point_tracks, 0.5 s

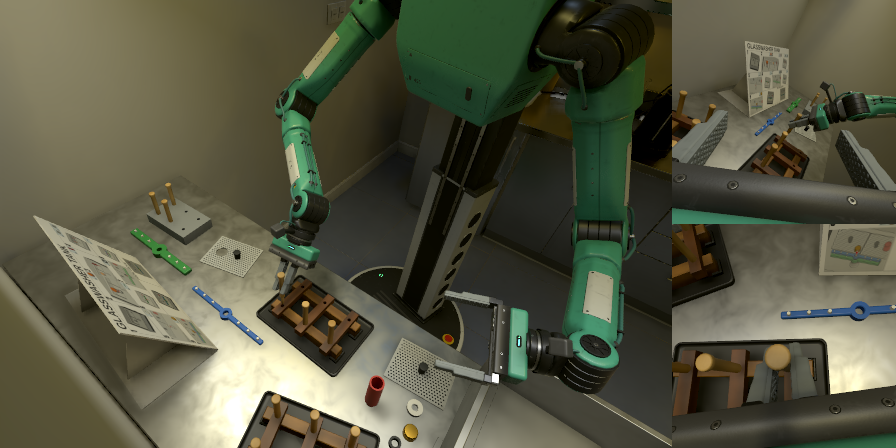R -135 155 883, -36 93 11, -87 -38 33, 12. L 188 178 610, -95 -17 25, 28 -83 49, 110. Base. Camera 848, 7 -73 -68
0: (297.1, 241.0, 0.870)
1: (285.4, 288.9, 0.878)
2: (274.6, 283.2, 0.889)
10: (522.4, 346.5, 0.581)
11: (450.5, 292.9, 0.642)
12: (440.7, 367.4, 0.579)
base: (0.000, 0.000, 0.000)

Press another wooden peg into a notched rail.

0: (296.3, 244.0, 0.877)
1: (282.8, 290.4, 0.887)
2: (276.0, 286.8, 0.894)
10: (522.4, 346.5, 0.581)
11: (450.4, 292.9, 0.642)
12: (440.7, 367.4, 0.579)
